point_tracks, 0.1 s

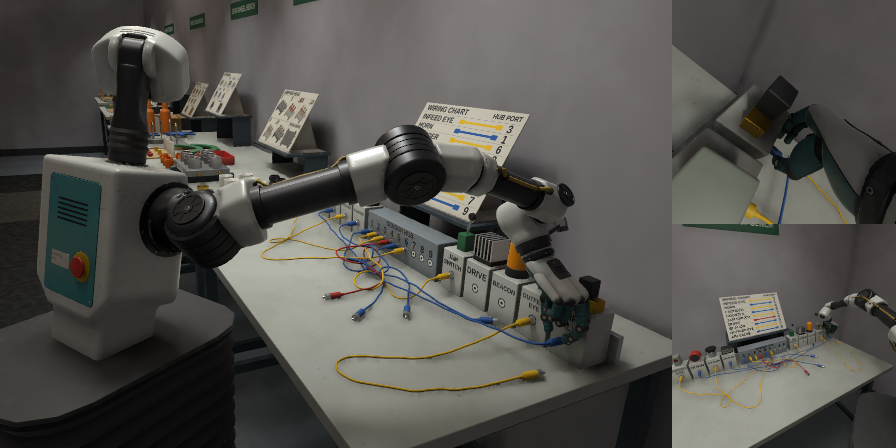R 413 197 949, -1 95 30, 53 26 -81, 25, tips 14 25 124, 24 65 125, 5 65 125, -10 41 58, -22 40 53. Base. Camera 522, 3 -96 -29
0: (568.9, 269.3, 0.913)
1: (548.5, 324.5, 0.967)
2: (570.2, 335.0, 0.930)
3: (0.014, 0.025, 0.124)
4: (0.024, 0.065, 0.125)
5: (0.005, 0.065, 0.125)
6: (-0.010, 0.041, 0.058)
7: (-0.022, 0.040, 0.053)
base: (0.000, 0.000, 0.000)

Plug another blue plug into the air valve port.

0: (550.3, 264.4, 0.886)
1: (530.2, 321.4, 0.941)
2: (550.5, 332.4, 0.904)
3: (0.015, 0.027, 0.124)
4: (0.024, 0.068, 0.125)
5: (0.006, 0.065, 0.125)
6: (-0.010, 0.041, 0.061)
7: (-0.021, 0.039, 0.058)
